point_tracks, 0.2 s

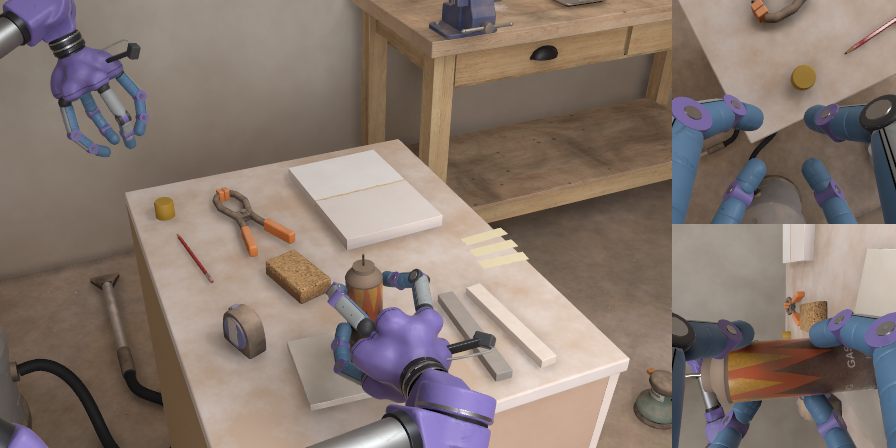R 44 119 1103, -32 -37 87, -62 78 10, 74, tips 0 -48 179, 46 -3 178, -4 45 178, -48 3 179. L -411 -164 1484, 36 81 47, 61 18 -77, 56, tips 0 38 179, 38 0 179, 0 -38 179, -38 0 179. Camera 1637, -1 -84 -54
0: (399.8, 350.4, 0.998)
1: (386.9, 281.6, 1.098)
2: (346.0, 332.5, 1.108)
3: (0.000, -0.048, 0.179)
4: (0.046, -0.003, 0.178)
5: (-0.004, 0.045, 0.178)
6: (-0.048, 0.003, 0.179)
10: (87.5, 80.6, 1.428)
11: (127.4, 138.7, 1.455)
12: (111.6, 134.8, 1.514)
13: (0.000, 0.038, 0.179)
14: (0.038, 0.000, 0.179)
15: (0.000, -0.038, 0.179)
16: (-0.038, 0.000, 0.179)

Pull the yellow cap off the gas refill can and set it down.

0: (399.7, 350.4, 0.998)
1: (394.6, 271.9, 1.096)
2: (338.3, 342.1, 1.110)
3: (0.000, -0.071, 0.178)
4: (0.071, -0.001, 0.178)
5: (-0.001, 0.071, 0.178)
6: (-0.071, 0.001, 0.178)
10: (87.6, 80.6, 1.428)
11: (127.5, 138.8, 1.455)
12: (111.7, 134.8, 1.514)
14: (0.038, 0.000, 0.178)
16: (-0.038, 0.000, 0.178)
